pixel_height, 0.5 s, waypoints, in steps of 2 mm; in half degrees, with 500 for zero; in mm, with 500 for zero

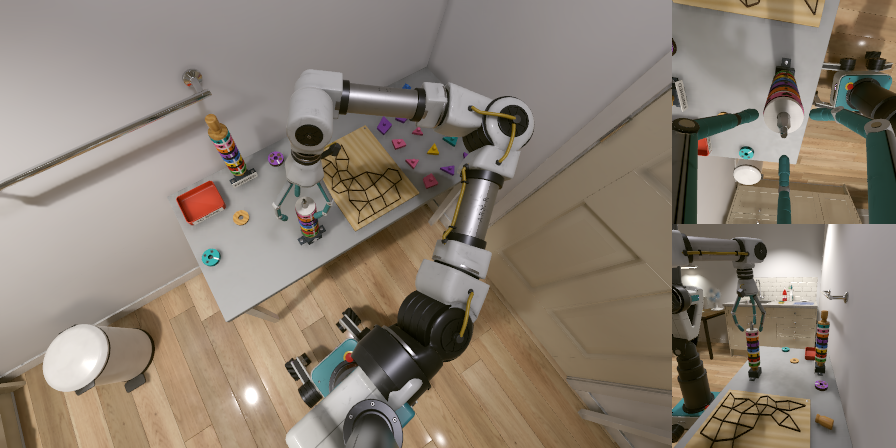R -92 722 318, -16 98 -13, 18 -10 -98, 75, tips 0 -44 200, 38 22 200, -37 22 200. Camera 1722, 0 93 36, 100 0 0

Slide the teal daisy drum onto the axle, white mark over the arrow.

R292203517501498499501t500500500i500500500m500501500
